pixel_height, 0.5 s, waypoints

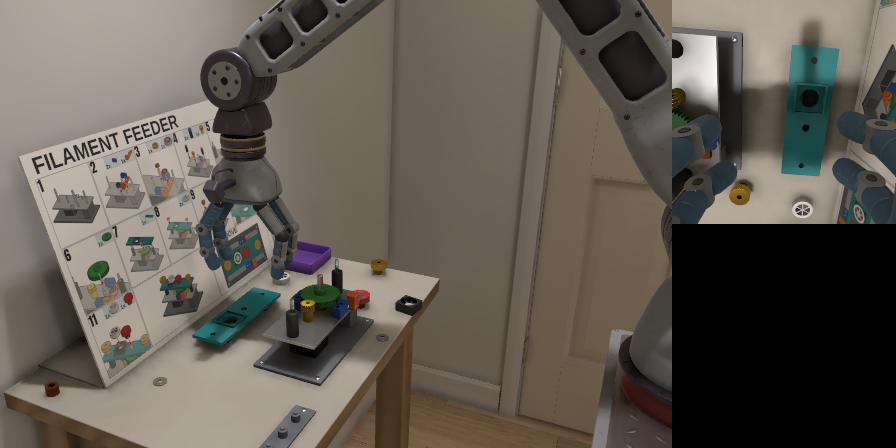R -124 384 820, 0 100 -4, -94 1 34, 78, tips 18 -50 147, 18 44 147, -18 43 147, -18 -43 146. Base. Camera 495, 0 37 93, 100 1 0

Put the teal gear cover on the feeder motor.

R235287059503511499477t500510500i500485499m500486499r500513499
